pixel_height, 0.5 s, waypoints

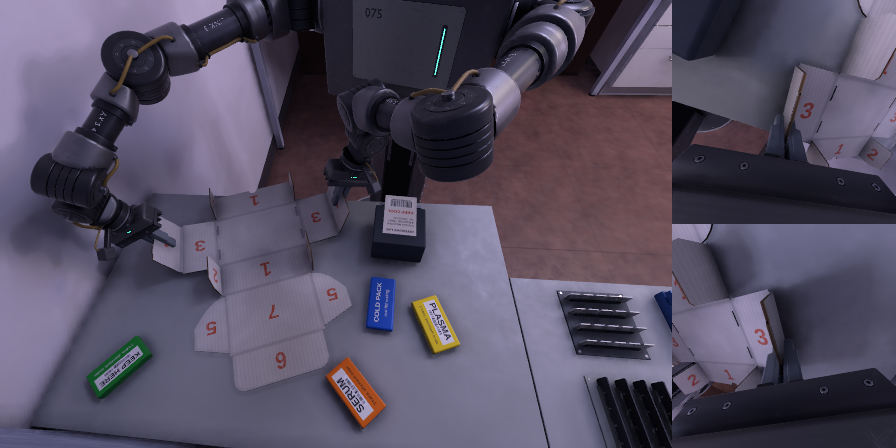R -440 651 406, 33 94 9, -90 35 -25, 3. L -27 649 522, -34 94 -9, -90 -35 -25, 2. Base. Camera 701, -4 82 57, 100 5 0

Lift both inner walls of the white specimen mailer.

R173229085498509514498 L338199086503509487498 B500500500
